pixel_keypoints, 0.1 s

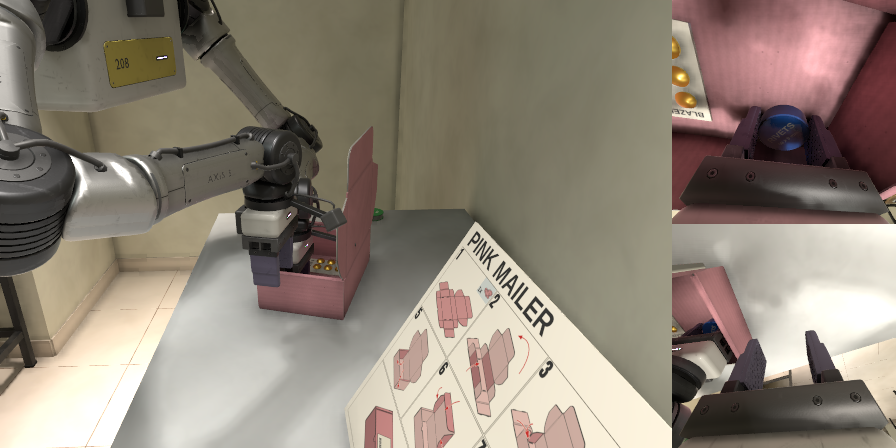R -93 66 744, 0 92 38, -22 37 -90, 50. L -78 115 932, 0 92 38, -25 37 -89, 54. Base. Camera 483, 0 -92 -38

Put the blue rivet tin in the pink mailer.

R433451500 L455502500450607494465574506 B500500500
